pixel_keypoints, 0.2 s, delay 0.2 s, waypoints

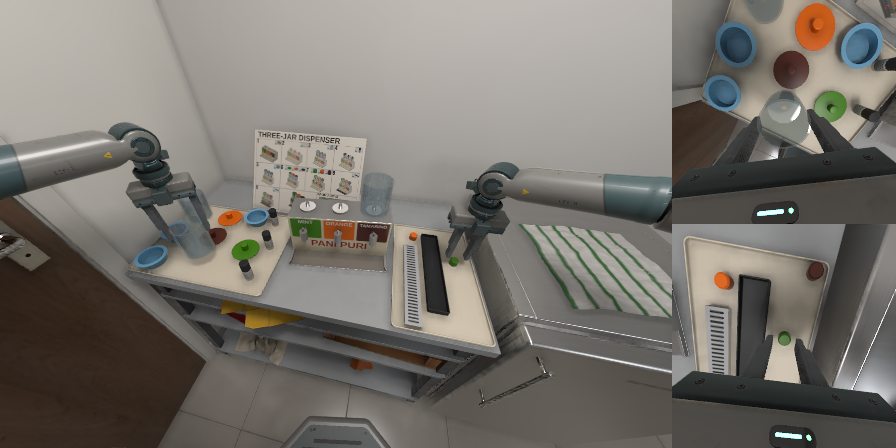R 374 92 689, 0 74 67, 98 13 -15, 41. L -428 18 651, 0 74 68, 91 -29 31, 85. Base. Head 2 42. Camera 581, 0 -74 -67

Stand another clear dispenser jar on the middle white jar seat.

R636500500609541500630545500 L365424457400475459363488464 B500500500
